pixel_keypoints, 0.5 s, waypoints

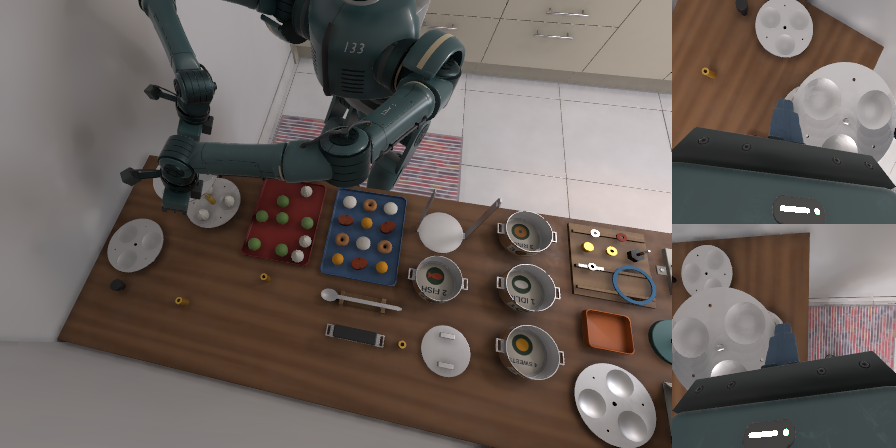R -381 -213 797, -44 32 84, 0 -93 36, 0. L -376 -46 725, -45 37 82, -3 -92 40, 0. Base. Camera 833, -6 -37 -93

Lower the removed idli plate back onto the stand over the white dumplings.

R359342512355391507357378511 L347433525346461523345472524 B500500500
